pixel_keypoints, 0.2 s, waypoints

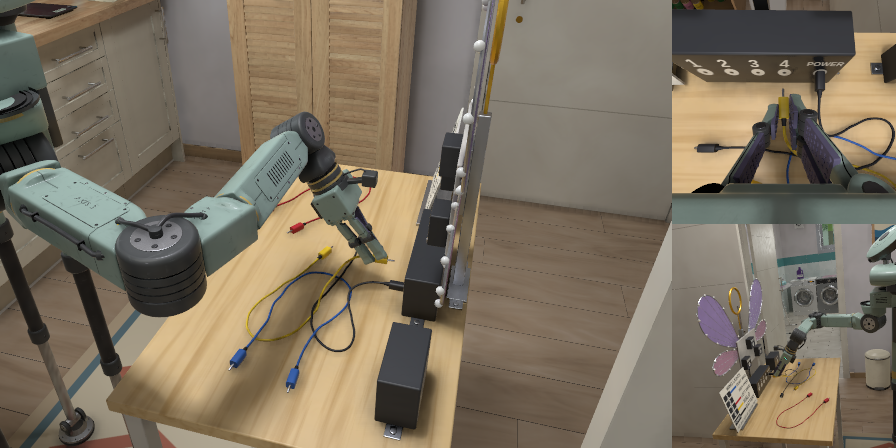R 68 45 1022, 54 77 34, -26 53 -81, 13. Base. Camera 675, 1 -83 -55

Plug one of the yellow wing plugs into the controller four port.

R506467506542540498539549509 B500500500
